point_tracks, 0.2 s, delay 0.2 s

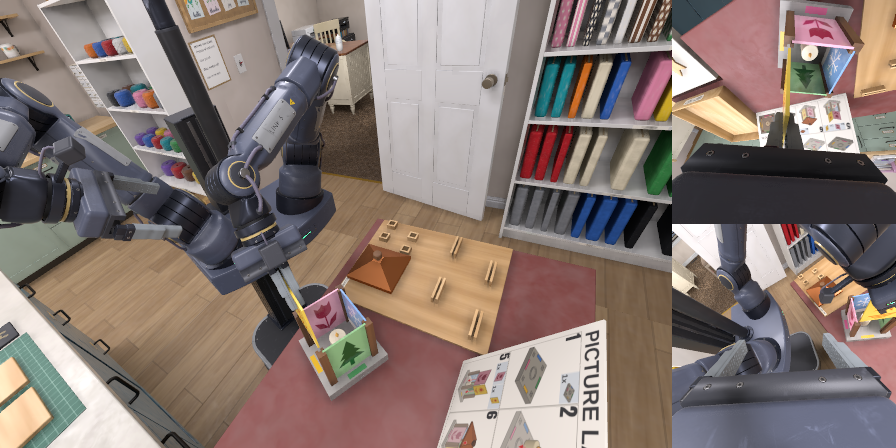R -310 -27 534, 58 5 82, 59 66 -46, 110. L -70 131 515, 41 89 19, 84 -45 29, 3. Base. Camera 663, -18 -75 -63
0: (73.7, 199.8, 0.436)
1: (149.2, 185.6, 0.564)
2: (172.9, 232.4, 0.504)
10: (261.7, 237.7, 0.493)
11: (299.8, 295.9, 0.518)
12: (287.9, 303.0, 0.512)
base: (0.000, 0.000, 0.000)

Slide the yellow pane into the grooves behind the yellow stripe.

0: (73.7, 199.7, 0.436)
1: (149.2, 185.5, 0.564)
2: (172.9, 232.4, 0.504)
10: (262.4, 241.5, 0.496)
11: (299.4, 299.5, 0.522)
12: (289.1, 305.7, 0.516)
